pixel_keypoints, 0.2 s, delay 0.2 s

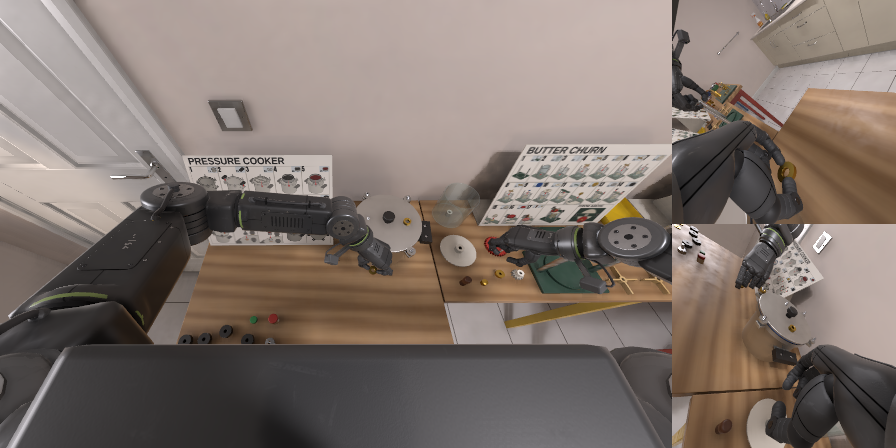R 393 78 532, 0 53 85, -76 -55 34, 8, tips 15 25 91, 14 54 92, 5 36 62, -8 33 55, -18 33 50. L 96 120 584, 0 53 85, -93 -31 19, 8, tips 15 -25 90, 15 -54 91, 5 -37 53, -8 -36 47, -18 -35 43. Base. Head 0 58. Camera 695, 0 -53 -85

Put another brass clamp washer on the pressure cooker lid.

R702510500671553498656541502t500500500i500500500m500500500r500500499l499500499 L582504497563537496571541499t500490495i502510495m500500500r500500500l500500500 B500500500
